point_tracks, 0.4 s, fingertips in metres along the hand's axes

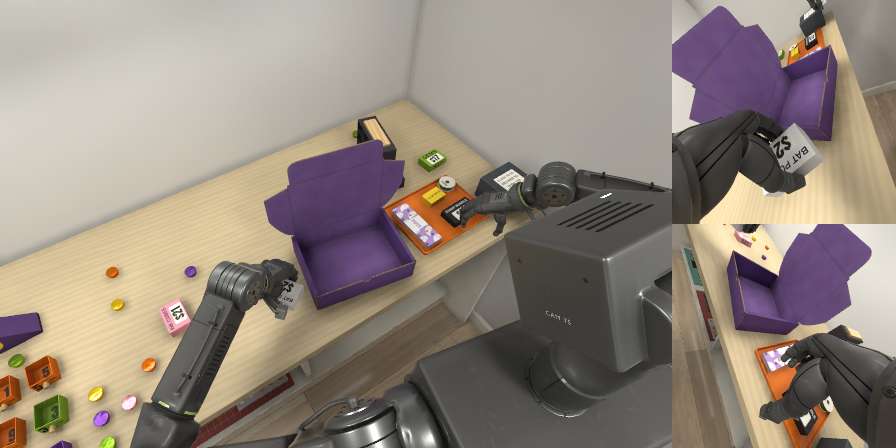R 343 8 918, 2 62 79, -91 -32 27, 62, tips 13 2 104, 18 76 106, 3 76 105, -11 77 102, -23 78 91. L -110 144 821, 2 62 79, -42 72 -56, 47, tips 13 -9 105, 18 -68 106, 4 -68 105, -11 -68 102, -23 -68 92. Base. Camera 865, -2 -62 -79
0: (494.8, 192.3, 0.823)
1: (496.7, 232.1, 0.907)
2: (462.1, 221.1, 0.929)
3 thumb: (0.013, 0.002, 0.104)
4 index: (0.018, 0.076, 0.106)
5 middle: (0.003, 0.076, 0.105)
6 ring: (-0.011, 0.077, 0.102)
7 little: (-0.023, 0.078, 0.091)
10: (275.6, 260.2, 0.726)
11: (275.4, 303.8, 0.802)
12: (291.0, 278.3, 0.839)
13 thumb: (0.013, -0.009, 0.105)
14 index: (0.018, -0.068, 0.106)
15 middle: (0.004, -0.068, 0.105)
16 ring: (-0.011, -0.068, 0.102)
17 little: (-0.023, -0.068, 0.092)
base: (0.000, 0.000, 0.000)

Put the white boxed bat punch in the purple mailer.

0: (494.4, 192.5, 0.822)
1: (496.5, 232.2, 0.906)
2: (461.8, 221.2, 0.928)
5 middle: (0.003, 0.077, 0.105)
10: (274.9, 260.5, 0.726)
11: (276.7, 301.1, 0.806)
12: (288.8, 281.3, 0.834)
13 thumb: (0.013, -0.032, 0.101)
14 index: (0.018, -0.057, 0.104)
15 middle: (0.003, -0.062, 0.104)
16 ring: (-0.010, -0.064, 0.101)
17 little: (-0.023, -0.067, 0.092)
base: (0.004, -0.029, 0.035)
